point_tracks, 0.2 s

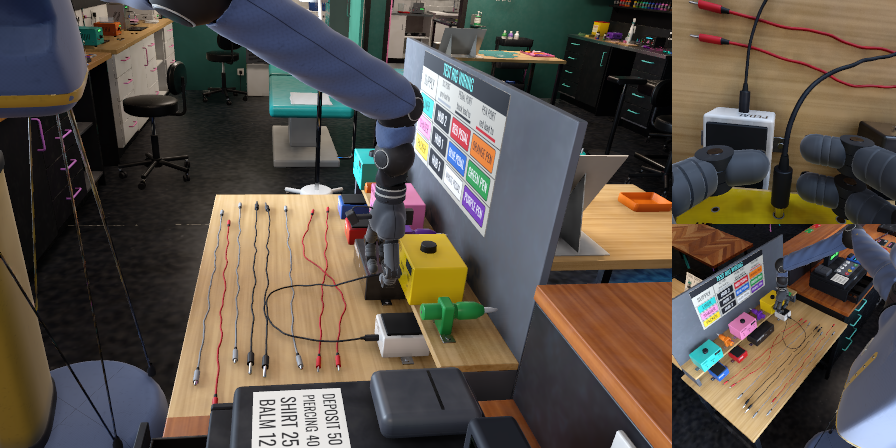R 96 110 1107, -5 90 43, -15 -43 89, 20, tips 0 -22 158, 15 20 160, -15 20 161. Base. Camera 1501, 5 -90 -43
0: (386.2, 223.9, 1.055)
1: (383.3, 281.1, 1.089)
2: (378.8, 271.1, 1.124)
3: (0.000, -0.022, 0.158)
4: (0.015, 0.020, 0.160)
5: (-0.015, 0.020, 0.161)
base: (0.000, 0.000, 0.000)

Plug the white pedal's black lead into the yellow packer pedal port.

0: (384.0, 224.7, 1.055)
1: (381.7, 281.8, 1.089)
2: (377.4, 271.7, 1.125)
3: (0.000, -0.022, 0.159)
5: (-0.015, 0.020, 0.160)
